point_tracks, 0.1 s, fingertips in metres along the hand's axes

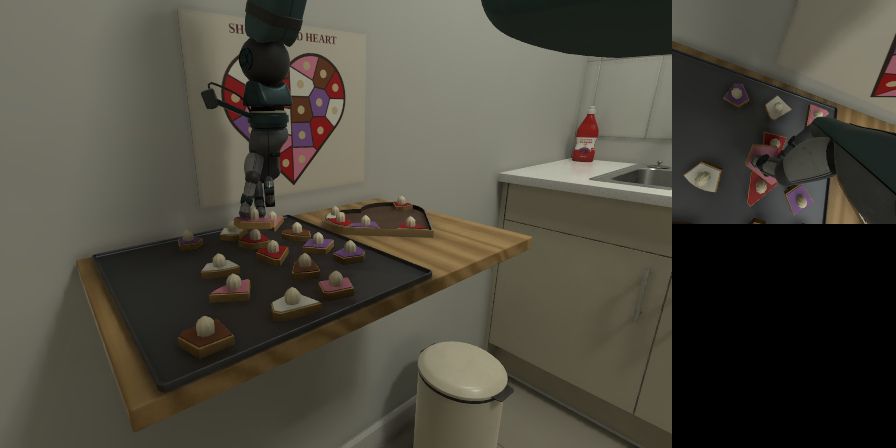R -116 -17 624, 12 94 -33, -15 34 93, 0, tips 47 35 121, 20 45 119, 5 40 64. Base. Camera 234, -1 -96 -30
0: (259.7, 148.1, 0.663)
1: (263.6, 210.0, 0.615)
2: (263.9, 214.5, 0.633)
3 thumb: (0.047, 0.035, 0.121)
4 index: (0.020, 0.045, 0.119)
5 middle: (0.005, 0.040, 0.064)
base: (0.000, 0.000, 0.000)

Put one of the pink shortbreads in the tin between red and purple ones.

0: (281.0, 146.9, 0.686)
1: (297.8, 205.3, 0.642)
2: (295.0, 210.0, 0.659)
3 thumb: (0.045, 0.036, 0.121)
4 index: (0.020, 0.044, 0.118)
